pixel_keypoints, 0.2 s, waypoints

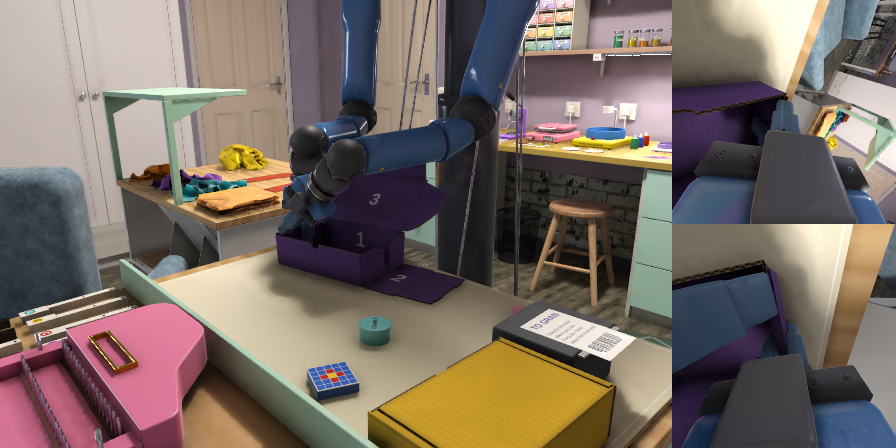R -74 42 1207, -6 98 18, -78 -16 61, 14. L -105 8 1142, -56 58 59, -57 -79 23, 0. Base. Camera 423, -3 -96 -29

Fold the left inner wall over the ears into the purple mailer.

R468448500470528502461525498 L479460504446505504453521502 B500500500
